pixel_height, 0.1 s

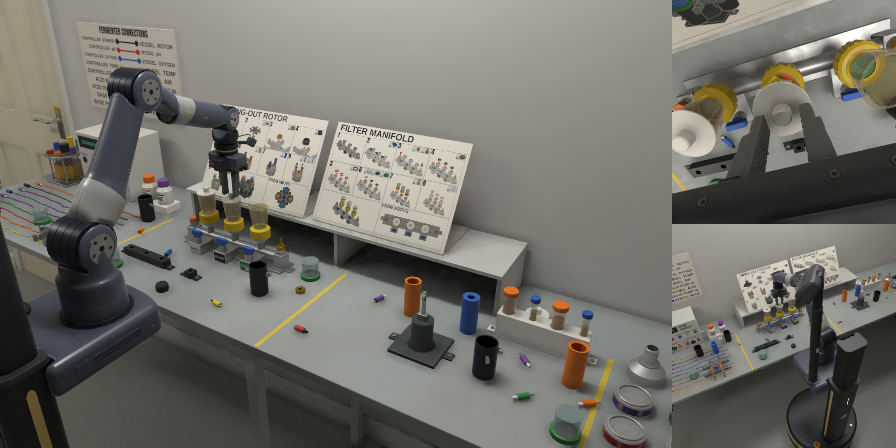R -321 644 1588, 0 100 0, 84 0 -54, 31. Base. Camera 853, 0 43 90, 100 1 0

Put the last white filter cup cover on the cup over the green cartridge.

R230187229500493500509 B500500500
